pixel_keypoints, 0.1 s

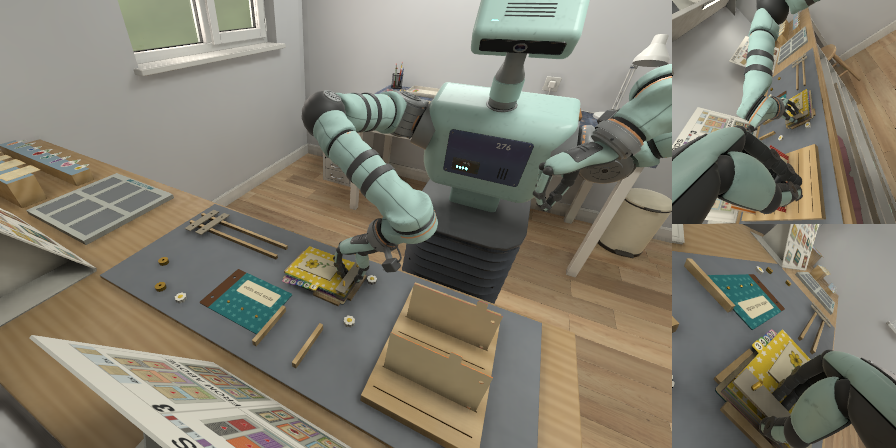R 30 107 682, -4 81 58, -88 -30 36, 17, tips 13 24 105, 18 53 105, 3 54 105. L 362 -37 562, -2 81 59, 100 -2 6, 0, tips 12 -34 104, 18 -42 105, 4 -41 105. Base. Camera 1345, 2 -81 -58

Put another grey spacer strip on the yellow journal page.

R517506501518577505509572497t500503499i500498499m500498499 L738366500t501496499i500503499m500501500 B500500500
